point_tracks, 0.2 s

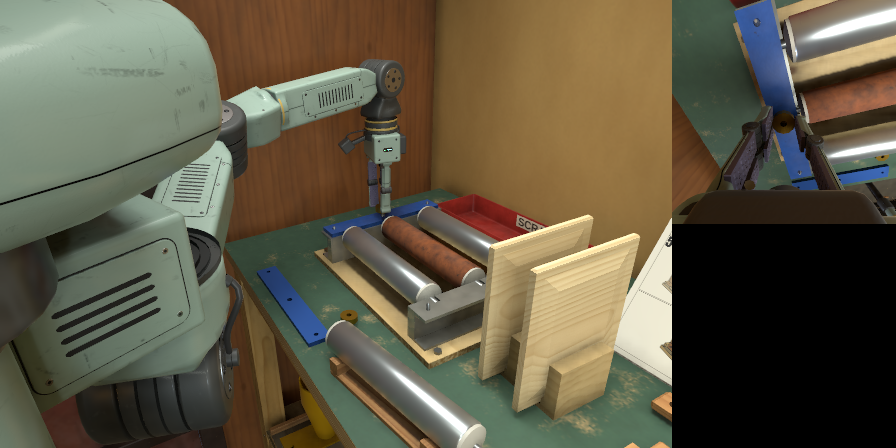R 97 -49 988, 6 91 42, 21 40 -89, 28. Base. Camera 477, -6 -90 -42
0: (380.4, 143.4, 0.938)
1: (378.2, 195.7, 1.010)
2: (384.9, 203.9, 0.967)
base: (0.000, 0.000, 0.000)

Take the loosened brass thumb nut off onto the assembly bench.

0: (380.3, 139.9, 0.935)
1: (380.0, 194.9, 0.994)
2: (382.9, 198.3, 0.976)
